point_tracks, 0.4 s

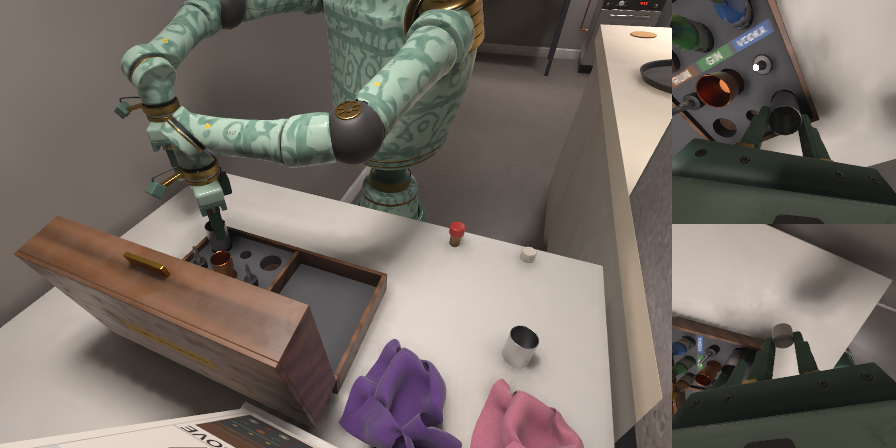R -340 -124 839, 3 76 65, -11 -64 76, 27. L -245 5 784, 3 76 64, -45 -56 69, 41. Base. Camera 584, -5 -77 -64
0: (163.6, 115.5, 0.762)
1: (179.0, 172.6, 0.821)
2: (183.3, 161.5, 0.857)
10: (201.3, 176.6, 0.707)
11: (213.0, 217.4, 0.805)
12: (220.0, 234.3, 0.763)
base: (0.000, 0.000, 0.000)

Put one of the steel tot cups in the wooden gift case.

0: (163.6, 115.5, 0.762)
1: (179.2, 172.0, 0.823)
2: (183.1, 161.9, 0.855)
10: (202.9, 180.6, 0.713)
11: (214.4, 221.1, 0.810)
12: (221.1, 237.2, 0.770)
